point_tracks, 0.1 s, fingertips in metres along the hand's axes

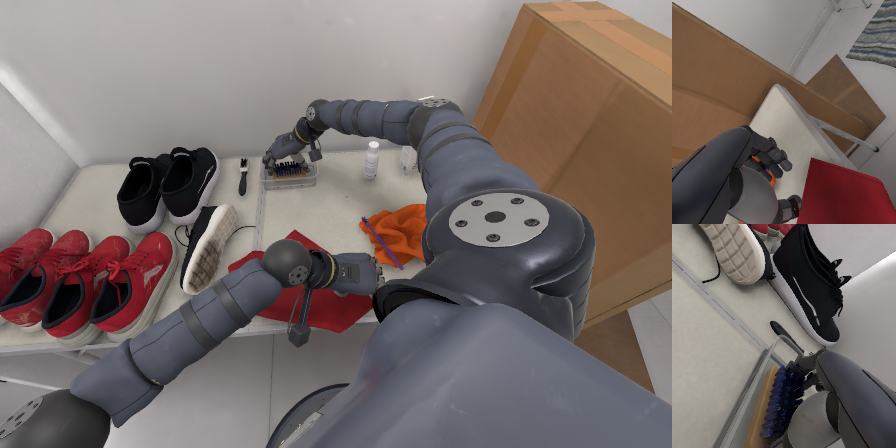R -142 -162 864, -1 43 90, -100 5 -4, 95, tips 15 -8 124, 21 101 125, 4 102 125, -12 96 122, -28 96 106. L 45 135 600, 7 33 94, -100 2 7, 28, tips 15 -25 124, 21 -69 125, 4 -68 125, -12 -69 122, -28 -71 109. Camera 629, 0 -61 -80
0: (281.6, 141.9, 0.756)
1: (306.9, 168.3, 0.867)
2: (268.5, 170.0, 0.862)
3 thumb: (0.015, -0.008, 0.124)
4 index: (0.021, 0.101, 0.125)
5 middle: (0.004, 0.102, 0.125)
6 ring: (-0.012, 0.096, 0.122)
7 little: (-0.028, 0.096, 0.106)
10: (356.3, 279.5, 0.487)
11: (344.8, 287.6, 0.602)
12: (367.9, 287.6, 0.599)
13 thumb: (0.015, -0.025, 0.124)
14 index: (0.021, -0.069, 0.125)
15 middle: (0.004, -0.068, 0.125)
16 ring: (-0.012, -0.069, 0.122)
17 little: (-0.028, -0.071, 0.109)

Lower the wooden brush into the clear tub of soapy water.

0: (282.3, 144.9, 0.764)
1: (304.8, 170.7, 0.874)
2: (271.6, 172.2, 0.870)
3 thumb: (0.016, 0.014, 0.127)
4 index: (0.020, 0.088, 0.127)
5 middle: (0.005, 0.094, 0.126)
7 little: (-0.027, 0.096, 0.106)
10: (356.3, 279.5, 0.487)
11: (344.7, 287.7, 0.602)
12: (368.0, 287.7, 0.599)
